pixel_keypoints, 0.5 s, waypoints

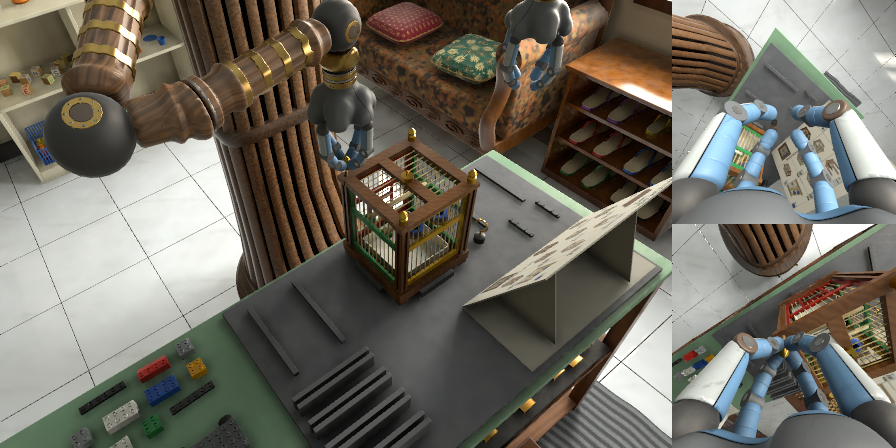R 20 -132 1029, 7 68 73, 77 43 -47, 8, tips 0 -12 178, 13 0 177, 0 15 178, -14 1 178. L 422 -325 1124, 7 68 73, 86 -42 30, 36, tips 0 28 179, 28 0 179, 0 -28 179, -28 1 178. Base. Camera 973, -7 -68 -73

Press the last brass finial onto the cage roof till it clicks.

R505340514504409511512415515t499533474i454503456m498451455r549499454 L699203500696276499679286501t500499499i500499499m501500499r499500500 B500499500
